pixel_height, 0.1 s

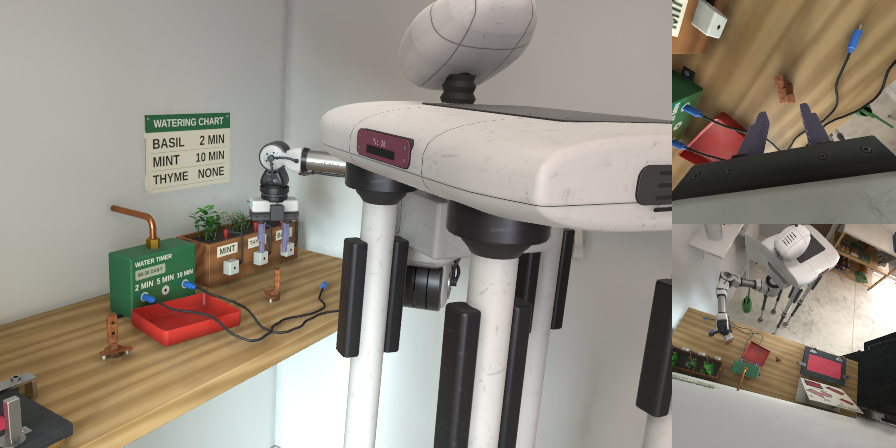R -133 418 1478, 0 100 2, 96 0 29, 44. Base. Camera 554, 1 23 97, 100 -5 0

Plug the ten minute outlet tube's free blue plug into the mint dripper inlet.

R276249129497503499500 B500500500
